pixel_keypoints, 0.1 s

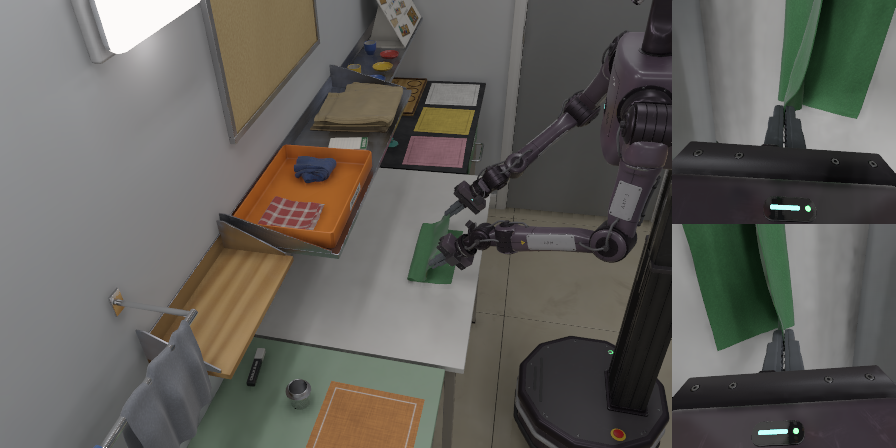R 395 -37 2078, -64 56 53, -74 -64 -22, 2. L 309 125 1880, -58 42 69, 73 64 23, 2. Base. Camera 1324, -8 -80 -59

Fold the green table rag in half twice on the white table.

R640454499614485499612482500 L626535499599559499597556500 B500500500
